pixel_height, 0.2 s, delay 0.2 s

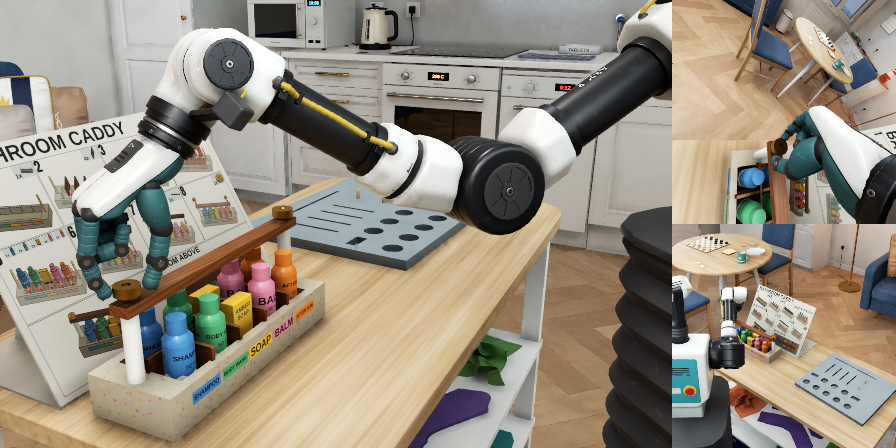R -205 268 625, 1 100 0, -85 1 -53, 16, tips 17 26 124, 14 70 125, 7 45 70, -10 41 62, -22 41 56. Base. Camera 429, 0 32 95, 100 1 0

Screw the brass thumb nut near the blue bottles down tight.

R127281160500500500490t481508500i517491500m500500499r500500500l500500500 B500500500
